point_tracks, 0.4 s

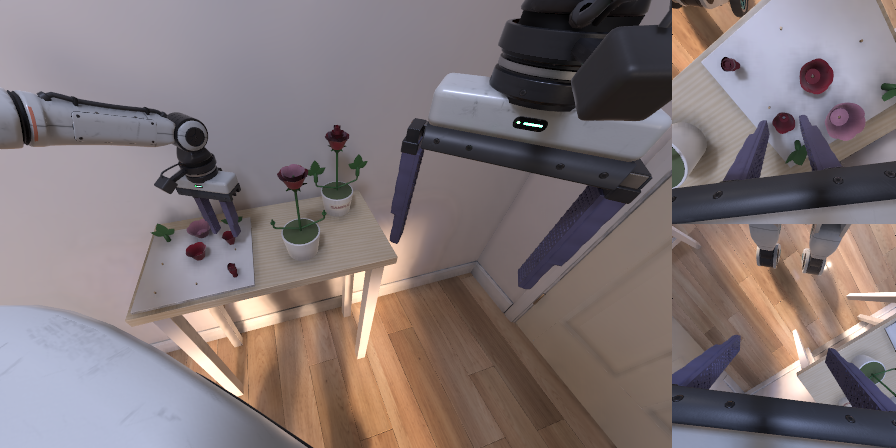R 137 29 287, 0 72 69, -89 -31 33, 128. L -284 14 661, 0 72 69, -98 -14 15, 46. Base. Camera 520, 0 -72 -69
0: (507.0, 151.2, 0.204)
1: (532.6, 274.2, 0.263)
2: (393.5, 227.9, 0.311)
10: (209.1, 190.7, 0.578)
11: (213.3, 226.4, 0.666)
12: (236.7, 230.1, 0.656)
base: (0.000, 0.000, 0.000)

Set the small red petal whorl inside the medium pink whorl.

0: (507.3, 151.3, 0.204)
1: (532.8, 274.3, 0.263)
2: (393.6, 228.0, 0.311)
10: (210.0, 192.1, 0.582)
11: (214.0, 227.3, 0.670)
12: (237.3, 231.1, 0.660)
